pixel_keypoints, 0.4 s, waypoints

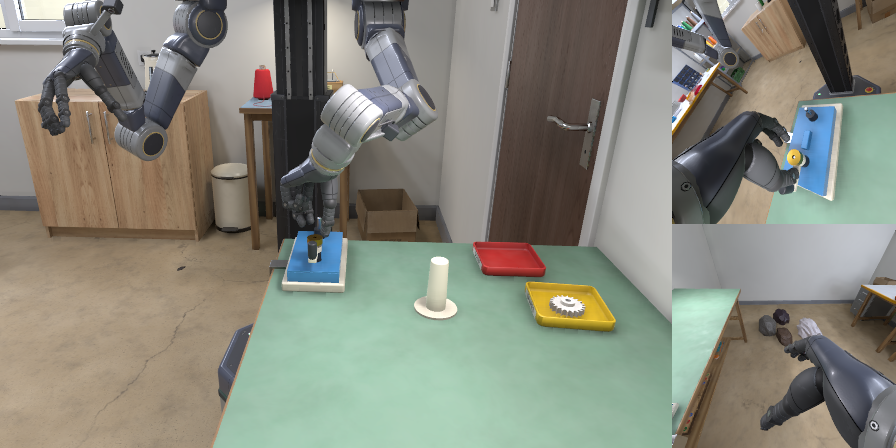R -421 -183 902, 46 89 3, -46 27 -84, 96, tips 15 -12 123, 21 106 124, 4 106 125, -13 107 122, -28 104 102. L -36 -1 910, -1 92 39, 61 31 -73, 42, tips 15 -18 125, 24 -75 125, 6 -75 125, -10 -40 66, -21 -39 60. Base. Camera 459, 1 -92 -38

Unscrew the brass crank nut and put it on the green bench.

R225249500285337500228347500 L479399500489506502469491498t500497500i500503500m500502500r500500499l500500500 B500500500
